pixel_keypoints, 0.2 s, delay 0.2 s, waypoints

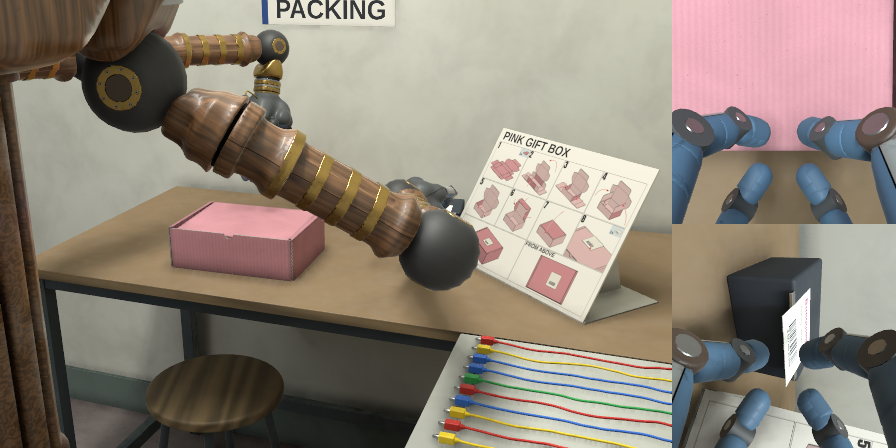R 208 -21 1740, 32 7 94, 75 -63 -20, 39, tips 0 -30 179, 30 0 178, 0 29 179, -30 0 179. L -172 -110 1769, -10 100 0, -88 -9 -46, 35, tips 0 28 179, 28 0 179, 0 -27 179, -28 0 179. Base. Camera 626, -1 -95 -32

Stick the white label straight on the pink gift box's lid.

R581478520584496518603474519t500505500i495500500m500495500r506500500 L428345500409423499435427501t500500500i500500500m500500500r500500500 B501500500
